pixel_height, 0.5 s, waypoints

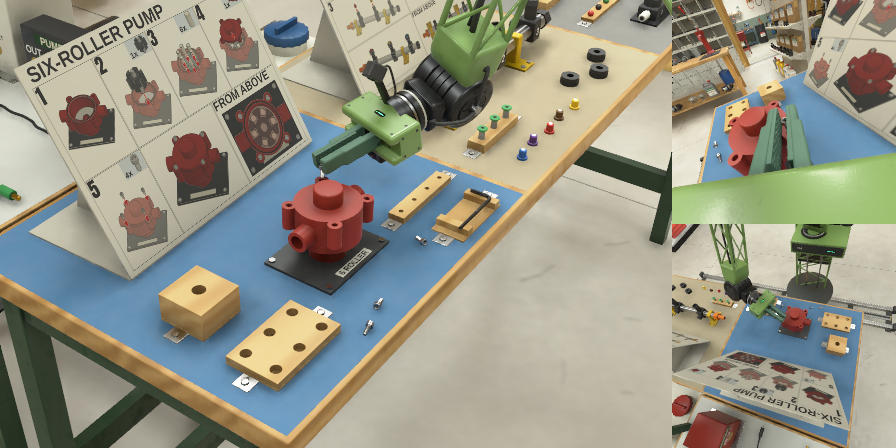R -20 682 1067, -79 19 -58, -59 -1 81, 9. Camera 795, 1 59 81, 100 -1 0

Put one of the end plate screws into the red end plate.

R314172103500500500497
